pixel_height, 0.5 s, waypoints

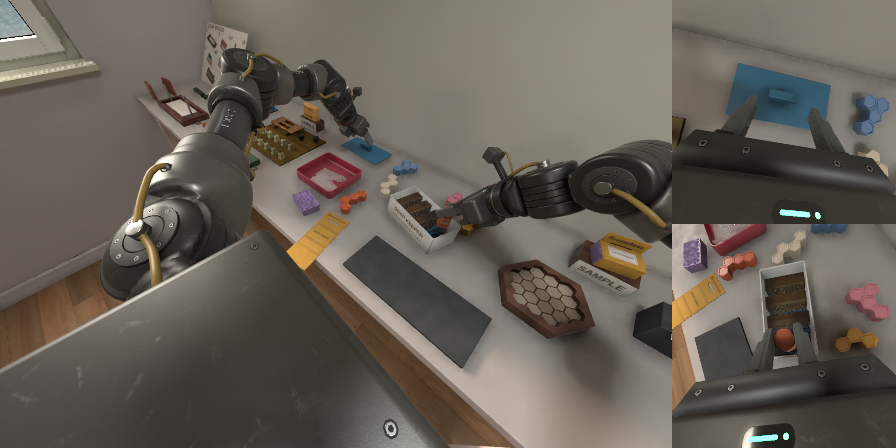R 261 400 398, -34 76 55, 86 0 52, 27. L 93 448 819, 44 79 42, 69 0 -72, 71. Base. Camera 522, 0 75 66, 100 0 0

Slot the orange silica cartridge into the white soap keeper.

R440222075500500500495 L360136075 B500500500
